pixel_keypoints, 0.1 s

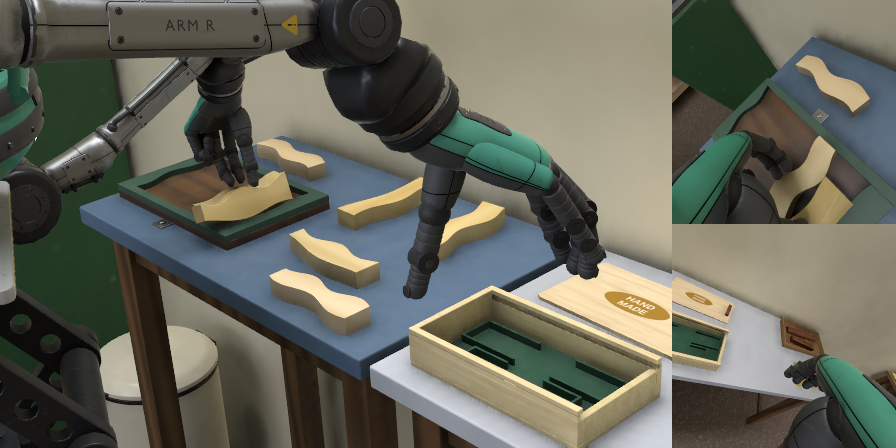R 113 31 803, 8 91 41, 96 -18 22, 96, tips 15 -12 123, 21 106 124, 4 106 125, -13 107 122, -28 104 102. L -133 -67 1575, 26 95 19, 44 6 -89, 50, tips 16 -8 124, 23 -74 125, 6 -72 124, -10 -40 62, -21 -39 56. Base. Camera 638, -8 -91 -41

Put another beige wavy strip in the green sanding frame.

R652326500 L386294490415422488398418492t499500501i500499501m500498501r500500502l500499503 B500500500
